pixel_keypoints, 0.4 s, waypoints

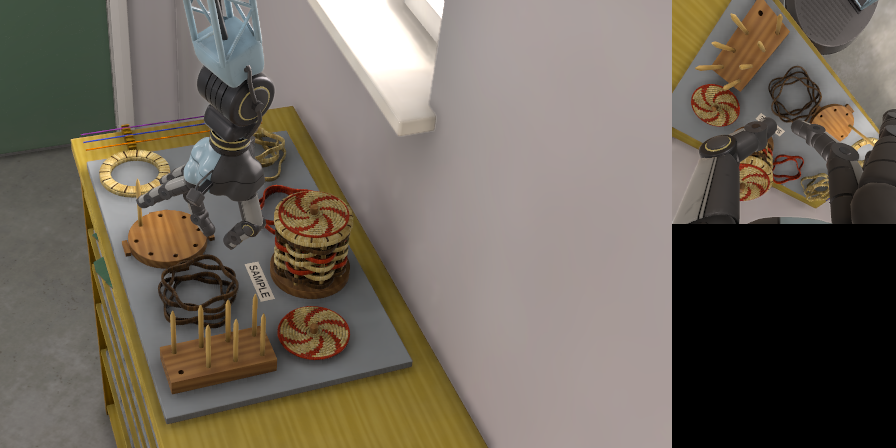R -182 9 1696, -15 72 68, -86 -43 26, 19, tips 0 -22 176, 30 124 157, 0 20 178, -30 124 157. Base. Camera 1315, 7 -76 -65

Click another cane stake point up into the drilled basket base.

R430501479433593480410576480t500500500i500500501m500500500r500500501 B500500500
